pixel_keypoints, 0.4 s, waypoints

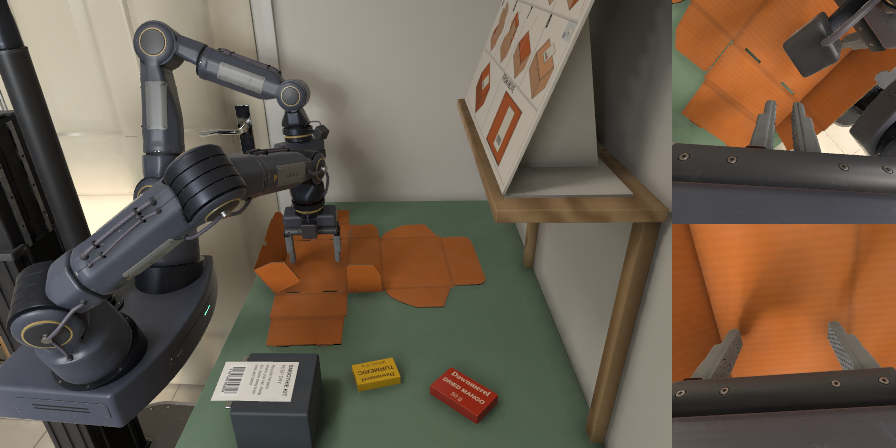R -47 72 1116, 8 84 54, 100 -4 -8, 90. L -74 -78 1179, 9 94 32, -81 26 -53, 16. Base. Camera 603, -7 -88 -46

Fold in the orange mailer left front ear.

R474493509455560509504557509 L445366561451438559458436545 B500500500
